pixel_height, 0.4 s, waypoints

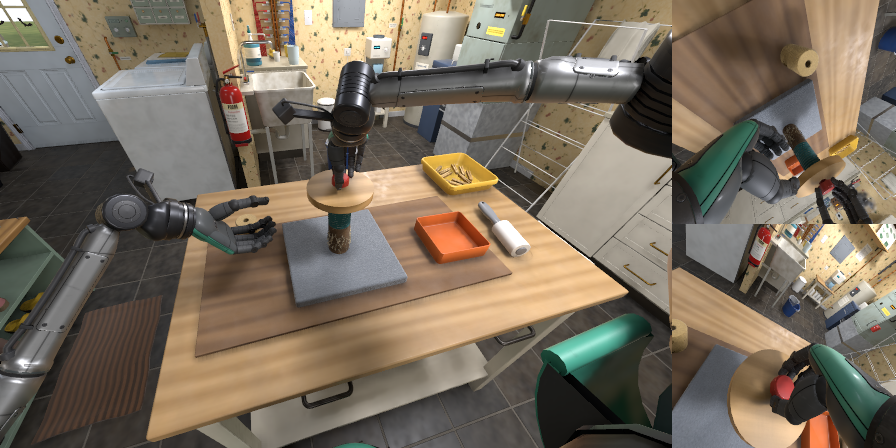R 9 299 480, 1 100 0, -4 0 100, 30, tips 16 26 124, 21 71 125, 4 71 126, -12 65 122, -27 68 110. L -140 330 400, 86 -3 50, 4 -99 -11, 42, tips 15 -18 124, 21 -75 125, 4 -76 126, -12 -76 122, -27 -78 109. Base. Head -19 40. Camera 553, 1 67 74, 100 -1 0

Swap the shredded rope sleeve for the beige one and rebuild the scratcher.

R339178254499408501485t500514496i500491498m500495498r500500500l500500500 L263212222500500500499t500500500i500501500m500500500r500500500l500499500 B500500500 E500500
